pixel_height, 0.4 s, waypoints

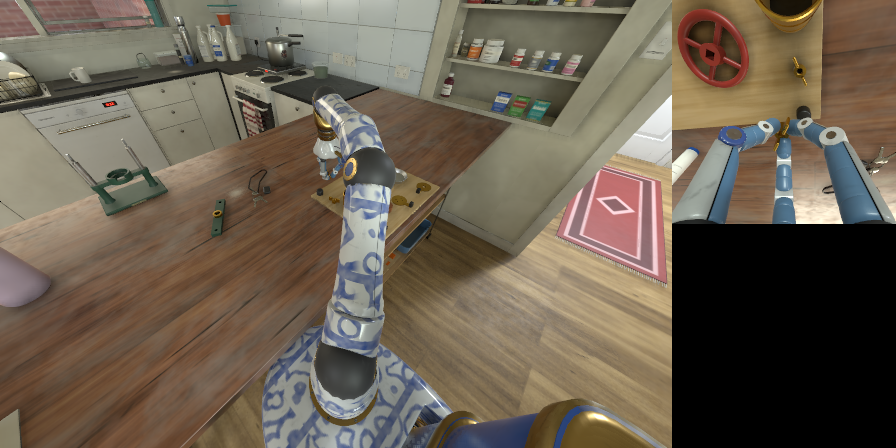R -26 462 697, 0 99 10, -99 2 -15, 11, tips 0 -13 148, 9 5 146, -14 8 146. Base. Head -46 46. Camera 556, 0 72 70, 100 0 0

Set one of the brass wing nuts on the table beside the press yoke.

R285179104529464506489t499520489i484487488m517484488 E501500
